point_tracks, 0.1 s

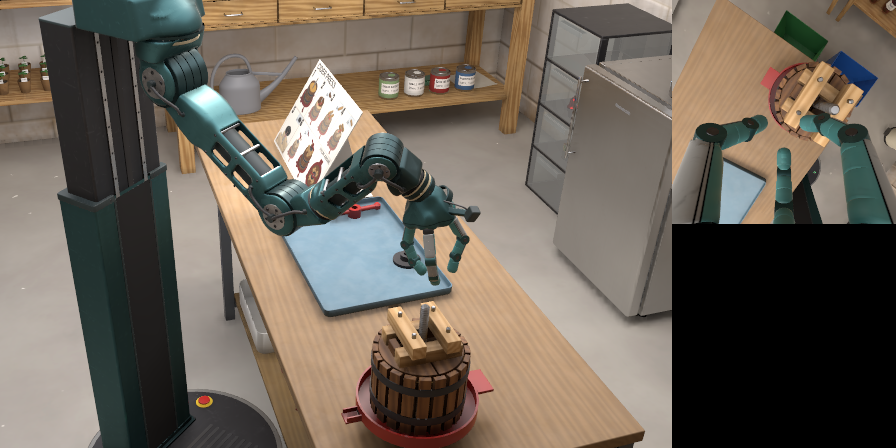R 181 83 1487, 16 92 35, -93 26 -26, 44, tips 0 -31 152, 26 15 152, -26 15 152. Base. Camera 1143, 2 -86 -52
0: (427.2, 207.1, 1.445)
1: (451.0, 264.1, 1.495)
2: (418.9, 273.8, 1.478)
3: (0.000, -0.031, 0.152)
4: (0.026, 0.015, 0.152)
5: (-0.026, 0.015, 0.152)
base: (0.000, 0.000, 0.000)

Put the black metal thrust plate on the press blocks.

0: (411.1, 203.5, 1.520)
1: (445.4, 253.8, 1.562)
2: (415.5, 268.1, 1.547)
4: (0.027, 0.016, 0.153)
5: (-0.027, 0.016, 0.153)
